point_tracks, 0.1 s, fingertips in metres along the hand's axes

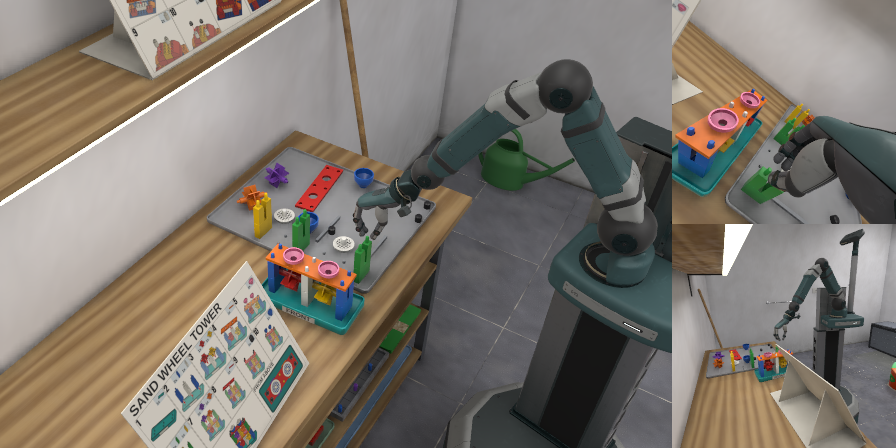R 78 20 1724, -10 81 58, -86 -36 36, 12, tips 15 33 124, 21 60 125, 4 60 125. Base. Camera 1332, 3 -75 -66
0: (373.9, 189.6, 1.655)
1: (373.3, 233.8, 1.718)
2: (361.7, 229.0, 1.730)
3 thumb: (0.015, 0.033, 0.124)
4 index: (0.021, 0.060, 0.125)
5 middle: (0.004, 0.060, 0.125)
base: (0.000, 0.000, 0.000)

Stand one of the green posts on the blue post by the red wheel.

0: (374.1, 189.6, 1.655)
1: (373.5, 233.9, 1.719)
2: (361.9, 229.0, 1.730)
3 thumb: (0.015, 0.034, 0.124)
5 middle: (0.004, 0.060, 0.126)
